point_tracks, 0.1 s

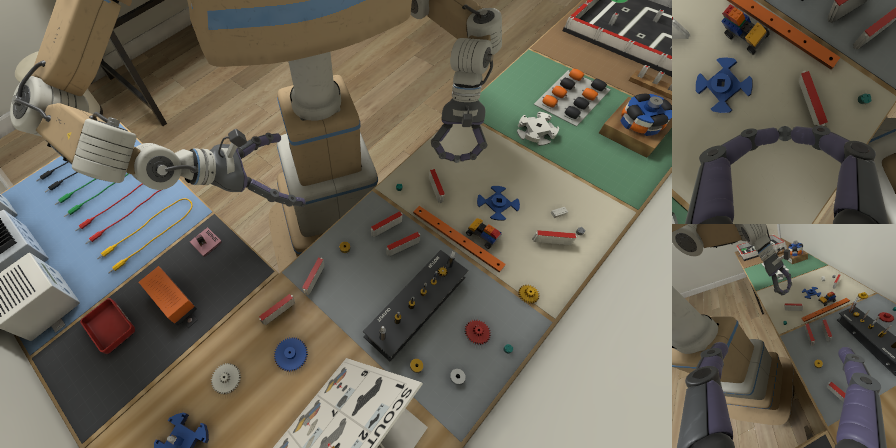R -94 -103 805, 79 -6 60, 35 86 -37, 126, tips 0 -74 146, 0 74 147. L 285 -148 1010, 3 85 53, -99 -4 11, 11, tips 0 15 130, 0 -13 130. Base. Camera 865, -8 -52 -85
0: (224.1, 166.7, 0.733)
1: (273.4, 137.5, 0.833)
2: (297.0, 200.8, 0.778)
3: (0.000, -0.074, 0.146)
4: (0.000, 0.074, 0.147)
10: (462.8, 109.9, 0.946)
11: (449.2, 160.0, 1.012)
12: (462.8, 160.4, 1.008)
13: (0.000, 0.015, 0.130)
14: (0.000, -0.013, 0.130)
base: (0.000, 0.000, 0.000)

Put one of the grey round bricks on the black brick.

0: (223.9, 167.0, 0.733)
1: (273.3, 137.7, 0.833)
2: (296.9, 201.0, 0.778)
10: (464.8, 121.2, 0.922)
11: (458.5, 172.3, 0.985)
12: (467.1, 171.1, 0.985)
13: (0.000, 0.013, 0.128)
14: (0.000, -0.008, 0.127)
